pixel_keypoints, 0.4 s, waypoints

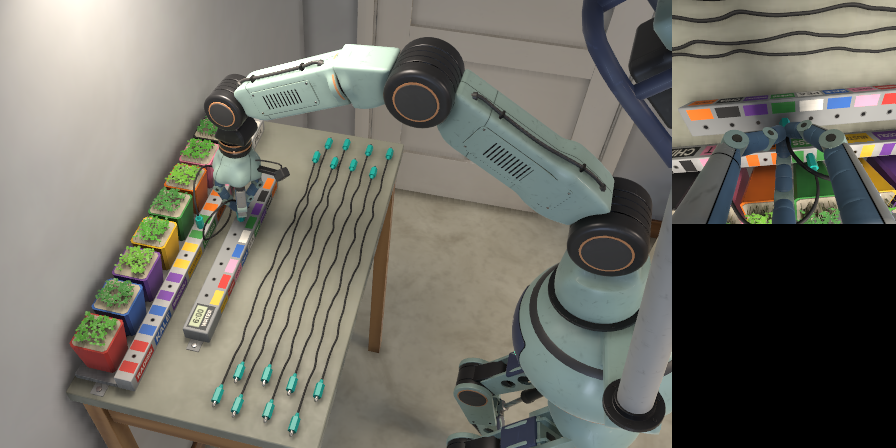R -187 -34 1362, -4 69 73, -75 46 -48, 1, tips 0 -6 144, 9 4 145, -8 4 145. Base. Camera 1909, 0 -67 -74

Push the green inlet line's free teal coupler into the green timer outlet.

R401417514414478516399490511t500515490i473486480m526486480 B500500500
